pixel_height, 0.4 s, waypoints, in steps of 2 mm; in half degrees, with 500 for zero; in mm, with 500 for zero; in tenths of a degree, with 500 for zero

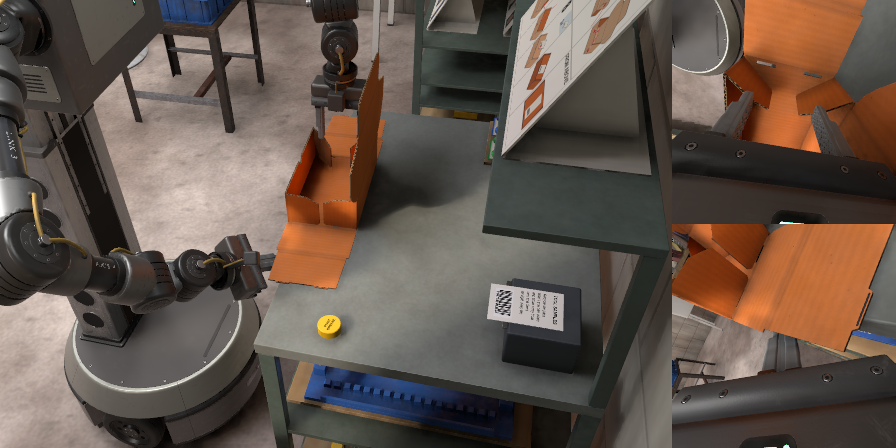R -148 927 916, 67 45 59, 39 47 -80, 0. L -25 823 1181, -3 100 -7, 97 1 -23, 71. Base. Camera 1725, -3 67 74, 100 4 0

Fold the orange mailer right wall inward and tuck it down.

R278246416501500504515 L340138444501499502503 B500500500
